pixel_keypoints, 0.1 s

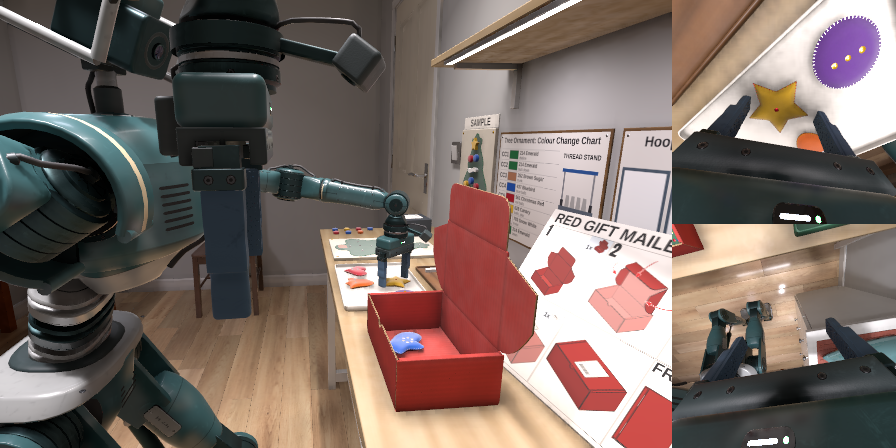R -67 28 273, 1 98 22, 13 21 -97, 110. L 159 148 1044, -1 97 23, -72 15 -68, 89. Base. Camera 398, -1 -98 -22

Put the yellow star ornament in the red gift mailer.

R396295500 L558521501544591501568575501 B500500500
